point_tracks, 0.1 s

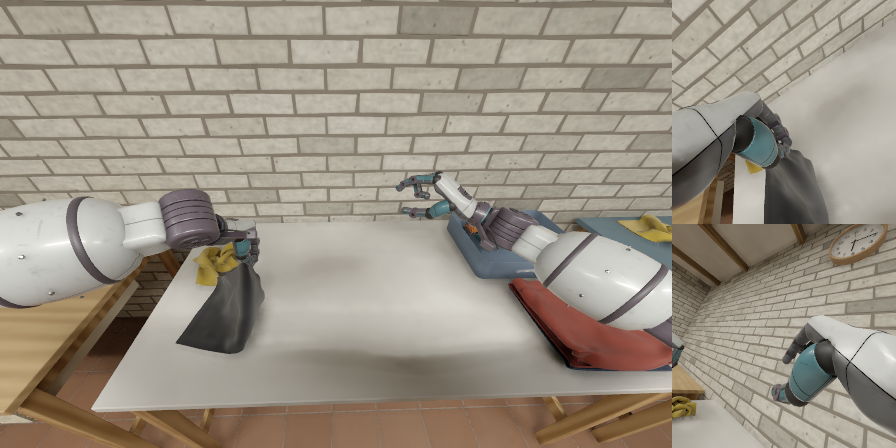R 190 -70 658, -79 9 61, -27 -94 -21, 26, tips 22 25 153, 22 89 154, 9 54 92. L -231 96 641, 1 79 62, 2 62 -79, 0, tips 22 -57 149, 30 -68 153, 6 -67 153. Base. Head 0 38. Camera 1501, 0 -79 -62
0: (451.4, 189.7, 0.585)
1: (405.9, 205.4, 0.663)
2: (402.3, 189.3, 0.654)
3: (0.022, 0.025, 0.153)
4: (0.022, 0.089, 0.154)
5: (0.009, 0.054, 0.092)
10: (237.2, 223.5, 0.567)
11: (247.7, 261.6, 0.633)
12: (249.7, 256.1, 0.649)
13: (0.022, -0.057, 0.149)
14: (0.030, -0.068, 0.153)
15: (0.006, -0.067, 0.153)
base: (0.000, 0.000, 0.000)
head: (-0.001, 0.663)

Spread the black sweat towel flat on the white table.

0: (451.5, 190.9, 0.587)
1: (406.1, 205.4, 0.667)
2: (401.8, 189.8, 0.651)
3: (0.021, 0.025, 0.154)
4: (0.022, 0.090, 0.155)
5: (0.009, 0.054, 0.093)
10: (242.4, 215.1, 0.555)
11: (252.7, 254.8, 0.621)
12: (254.7, 249.4, 0.637)
13: (0.025, -0.077, 0.140)
14: (0.029, -0.049, 0.145)
15: (0.007, -0.061, 0.150)
